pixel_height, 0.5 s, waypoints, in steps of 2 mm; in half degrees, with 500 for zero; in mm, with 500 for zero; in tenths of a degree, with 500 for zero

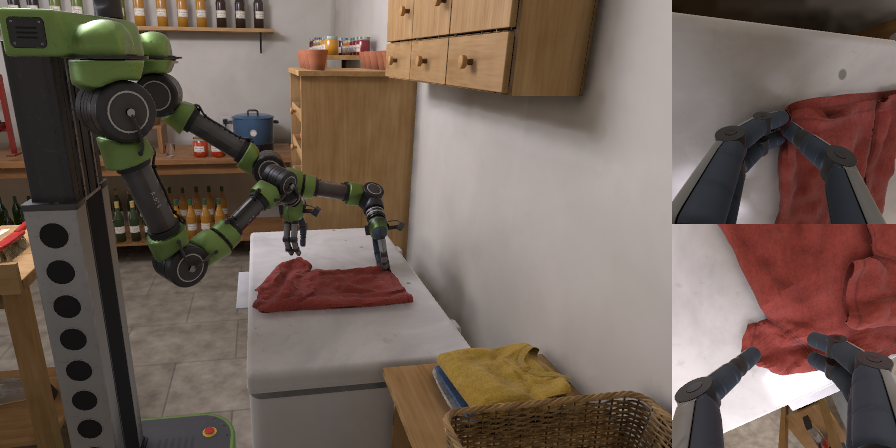R -107 535 1355, 10 99 1, -30 4 -95, 48, tips 0 -33 145, 12 32 146, -12 32 146. L 157 612 1393, 16 93 -34, 3 -35 -94, 0, tips 0 5 146, 12 -4 147, -12 -5 146. Base. Camera 1484, 0 32 95, 100 -1 0

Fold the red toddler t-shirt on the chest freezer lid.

R297246467498502502499t500500500i500500500m500500500 L383262440476499484500t500471480i500524487m500521488
